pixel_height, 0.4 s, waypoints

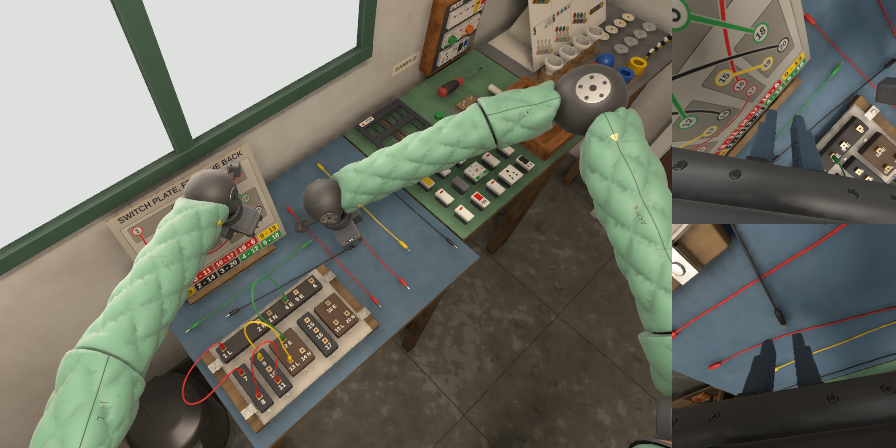R 60 971 552, 33 93 14, -40 0 92, 20. L -183 865 507, 9 97 23, 93 0 -37, 17. Base. Camera 1028, 2 86 52, 100 -2 0

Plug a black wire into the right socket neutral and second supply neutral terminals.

R350245018520495457500 L241229162500500500500 B500500499
